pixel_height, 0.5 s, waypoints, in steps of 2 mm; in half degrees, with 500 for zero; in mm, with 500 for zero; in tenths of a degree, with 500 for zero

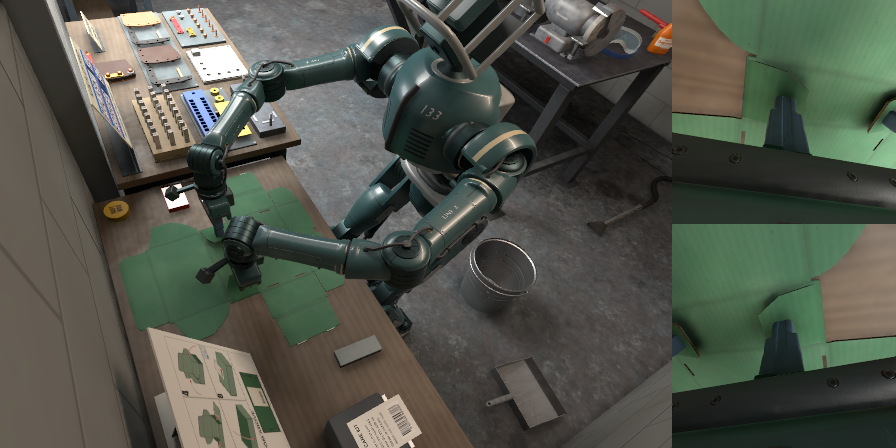R -182 841 644, 8 98 -16, -48 18 86, 0. L -110 841 514, -8 98 16, -47 -18 86, 0. Base. Camera 1647, 10 77 64, 99 -13 0

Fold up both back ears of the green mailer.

R231201428518501510500 L267271428481500491500 B500500500
